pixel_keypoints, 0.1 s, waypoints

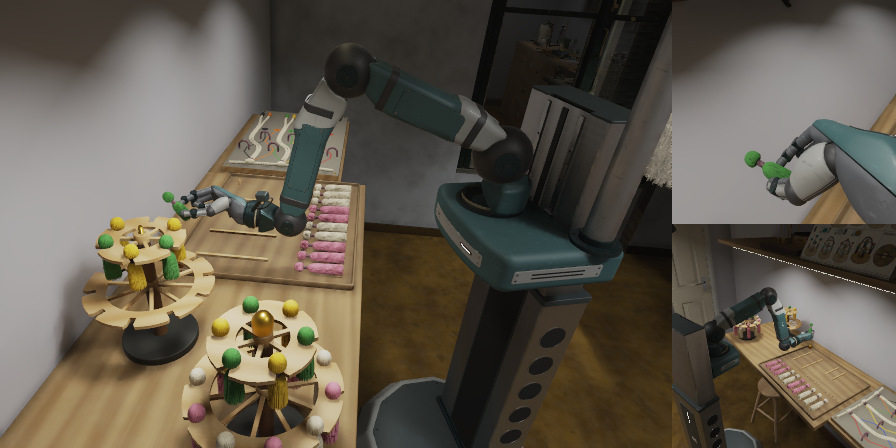R -338 -35 991, -87 27 -42, -49 -62 61, 8, tips 15 30 124, 17 62 125, 7 45 63. Base. Camera 658, 6 -86 -51

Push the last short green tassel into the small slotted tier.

R390480426338491390335480384t503521493i502480492m500500500 B500500500
